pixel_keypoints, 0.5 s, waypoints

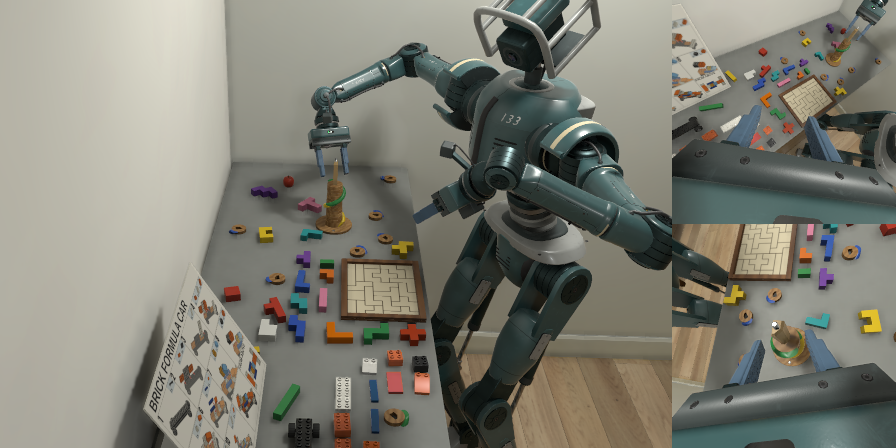R -5 -148 2186, 15 98 -11, -96 12 -26, 57. L 187 -25 1533, -52 35 78, 72 -33 62, 62. Base. Camera 1135, 3 -86 -50

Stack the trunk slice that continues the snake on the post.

R493304469513366468486370468 L633445500 B500500500
